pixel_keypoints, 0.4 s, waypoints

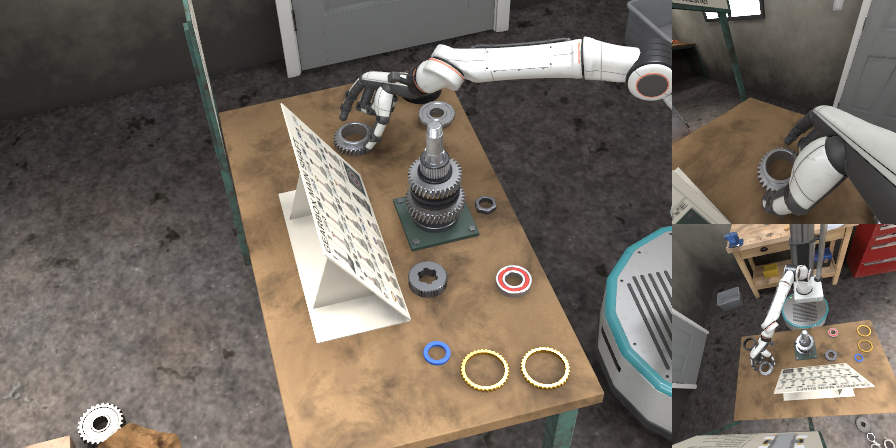R 48 -223 2138, -44 76 48, -46 -64 61, 67, tips 20 7 177, 20 127 178, 9 64 89, -14 61 79, -31 59 72. Camera 1510, -9 -66 -75

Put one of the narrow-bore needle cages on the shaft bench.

R568273453555361451532326453t501495500i501502500m500498515r500497511l501497508
